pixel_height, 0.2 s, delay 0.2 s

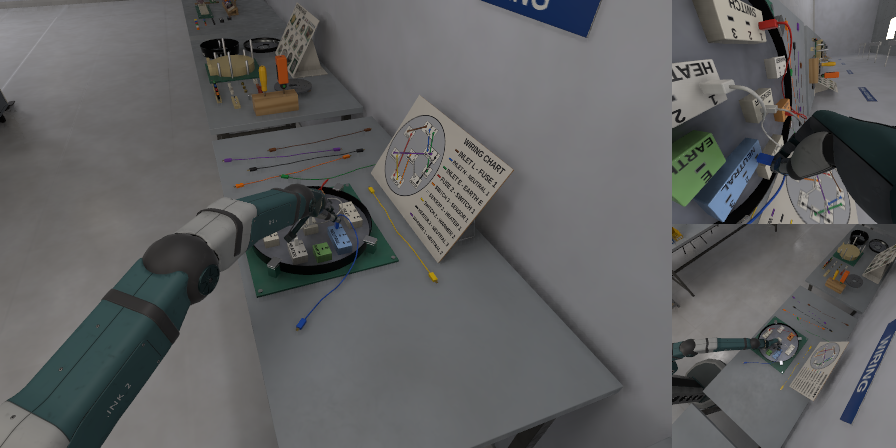R -2 678 831, 63 75 22, -34 0 94, 0, tips 15 40 125, 16 54 126, 6 43 71. Base. Camera 766, 0 65 76, 100 0 0

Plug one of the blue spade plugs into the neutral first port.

R334220074501500499501t501514495i502485495m500500495 B500500500
